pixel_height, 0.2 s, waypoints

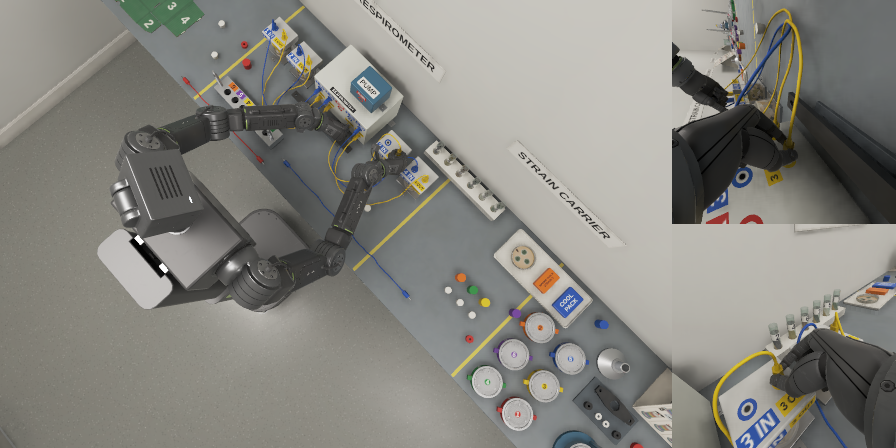R 218 1299 434, 17 67 72, 96 4 -27, 1, tips 15 31 104, 14 51 105, 6 38 53, -8 36 47, -18 35 43. L 31 1375 549, 50 71 50, -64 -9 76, 0, tips 15 -32 104, 13 -52 105, 5 -37 52, -8 -36 47, -19 -35 43. Base. Camera 1428, 0 99 14, 100 0 0

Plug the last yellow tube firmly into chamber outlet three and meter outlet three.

R397152121499484501499t502527487i505473486m500500501r500500500l501500501 L345127054489499489499t500472486i506527486m500500501r500500500l500500500 B500500500
